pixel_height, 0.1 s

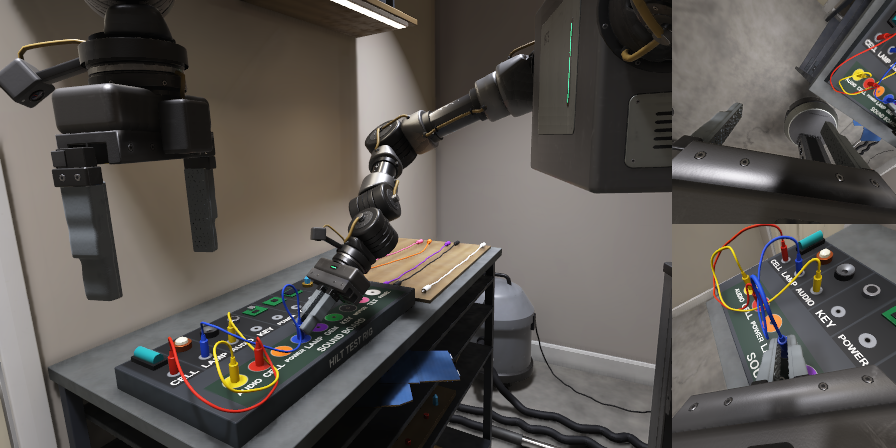R -69 303 684, -62 63 -46, -59 0 81, 11. L -138 80 320, 0 100 0, 25 0 97, 110. Base. Camera 364, -1 19 98, 100 5 0

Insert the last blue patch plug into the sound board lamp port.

R304322064500500500489 L162254284 B500500500
